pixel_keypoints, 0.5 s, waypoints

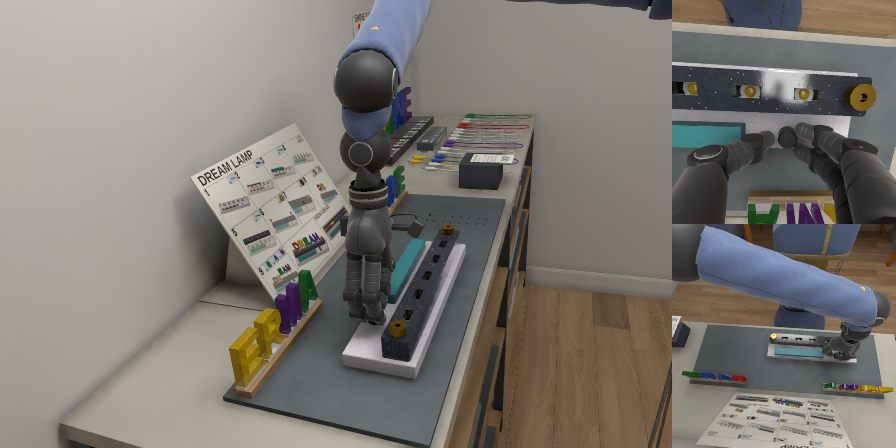R 65 134 873, 8 94 34, -40 35 -85, 23, tips 0 -23 176, 15 23 177, -15 22 177. Base. Camera 1392, -9 -92 -39

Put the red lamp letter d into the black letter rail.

R529398478540498481527514479t500499501i500500501m500501501
